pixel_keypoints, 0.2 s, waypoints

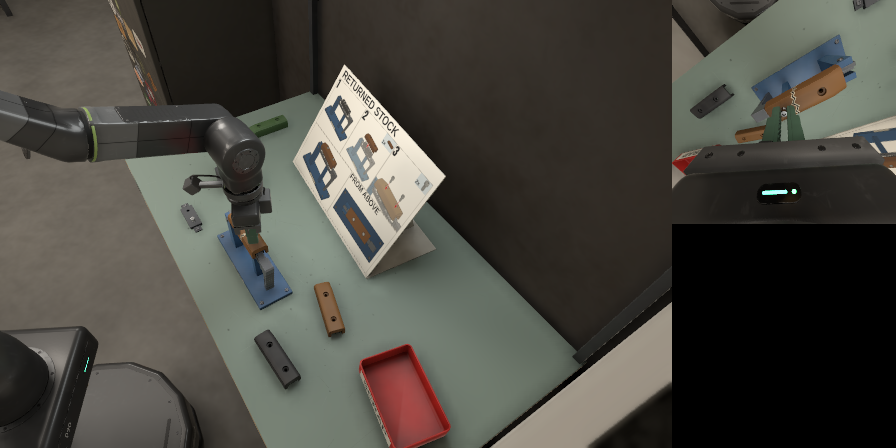R -166 21 886, -2 63 78, -14 -77 62, 8. Base. Camera 865, 2 -63 -78

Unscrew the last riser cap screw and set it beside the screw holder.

R403442485412511489412499484 B500500500
